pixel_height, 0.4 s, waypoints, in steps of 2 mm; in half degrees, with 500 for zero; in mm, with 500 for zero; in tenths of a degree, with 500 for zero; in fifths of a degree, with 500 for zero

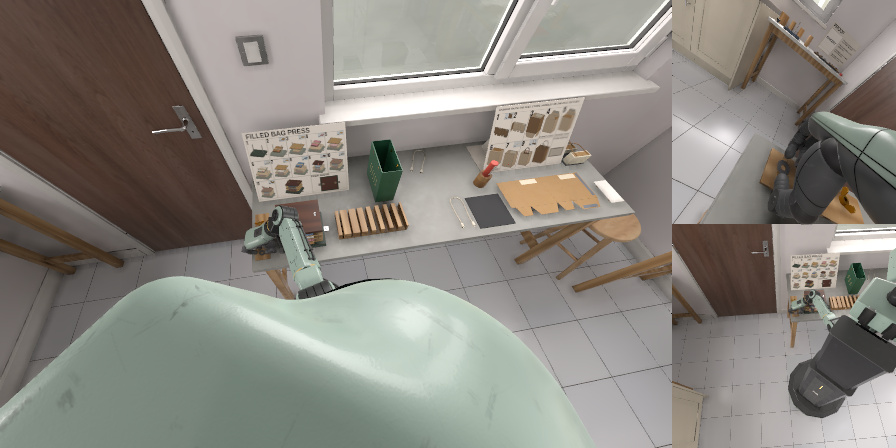R -298 930 409, -4 100 -1, -100 -4 -7, 15, tips 22 32 129, 23 81 130, 8 52 90, -13 48 80. Base. Head 34 60. Camera 1661, 0 86 50, 100 0 0

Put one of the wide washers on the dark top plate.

R261252365500500500492t500505500i500492500m499500500r500500500 B500500500
